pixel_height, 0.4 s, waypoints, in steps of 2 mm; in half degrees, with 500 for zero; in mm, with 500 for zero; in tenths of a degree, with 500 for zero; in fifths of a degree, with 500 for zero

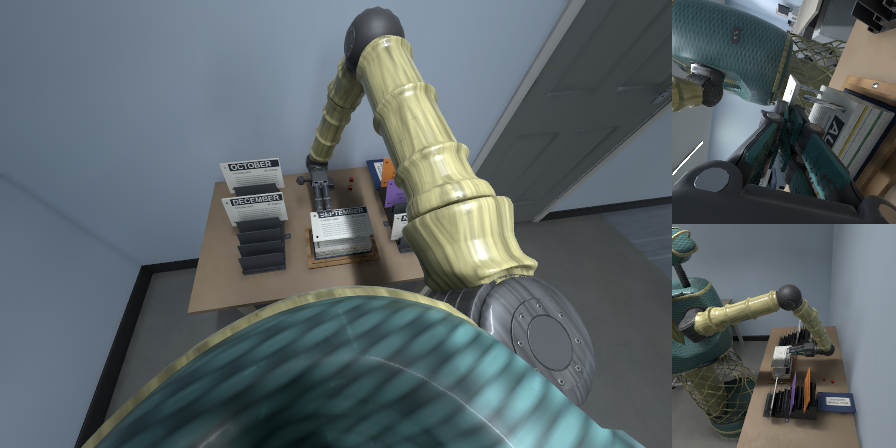R -40 600 494, 15 5 -99, -1 100 5, 4. Base. Head -30 54. Camera 1476, 0 81 59, 100 0 0

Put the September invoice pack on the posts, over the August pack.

R324213428500501499496 B500500500
